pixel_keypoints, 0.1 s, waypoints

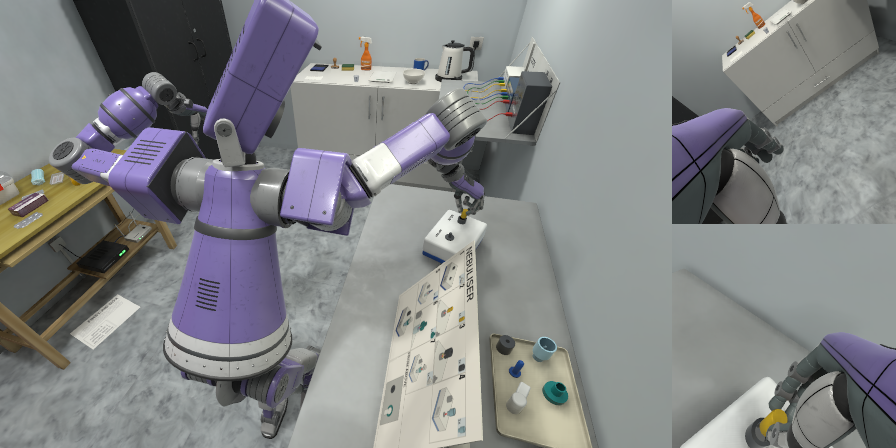R 415 -46 1066, 5 75 66, 94 18 -27, 9, tips 15 35 124, 24 60 126, 6 58 125, -10 43 56. L -449 -302 1143, 4 75 66, -29 64 -71, 96, tips 15 12 123, 21 -106 124, 4 -106 125, -13 -107 122. Base. Camera 814, -4 -75 -66

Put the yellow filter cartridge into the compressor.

R634433502623479503629480505t502518494i499490497m500493497r500499500 L359316500360380500379357500 B500500501
